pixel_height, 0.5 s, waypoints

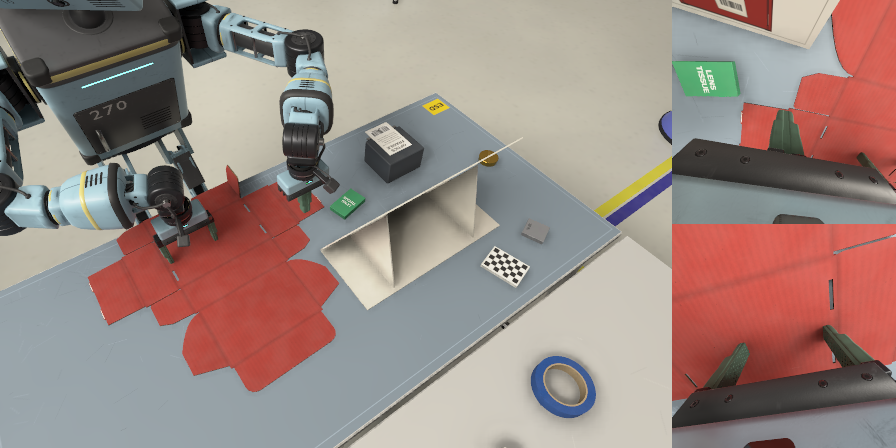R -343 864 591, 0 100 0, -81 0 -58, 104. L -72 809 671, -2 100 -1, -81 -2 -59, 0. Base. Camera 879, 0 80 61, 100 0 0

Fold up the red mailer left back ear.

R193248002501500500501 L309216042499500499501 B500500500
